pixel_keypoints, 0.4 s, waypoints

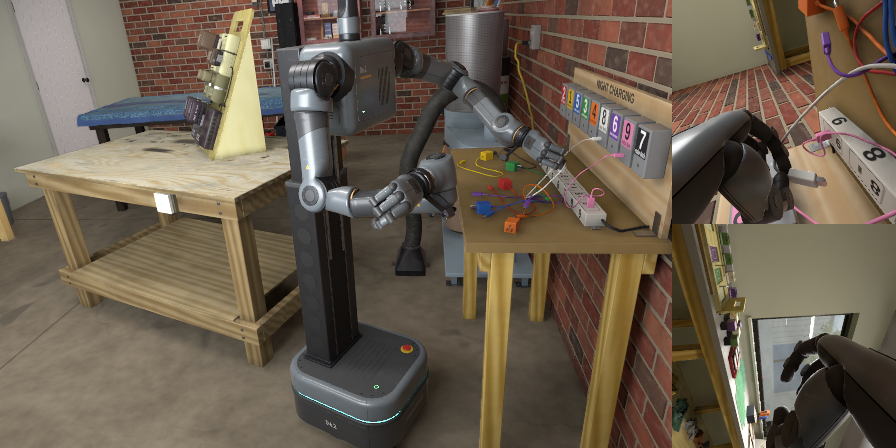R 71 3 959, -81 59 2, -9 -8 -99, 16, tips 17 24 107, 26 69 109, 6 44 75, -13 40 67. L 668 -174 1398, 90 41 -13, 28 -35 89, 0, tips 16 -37 108, 24 -50 109, 6 -44 70, -13 -41 62. Base. Camera 1438, -8 -92 -39

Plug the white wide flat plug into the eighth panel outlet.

R583448500534502497534500503t500500500i500500500m500500500r500500500 L700386488737410495740410494t502496498i499505497m500500500r500500499 B500500500
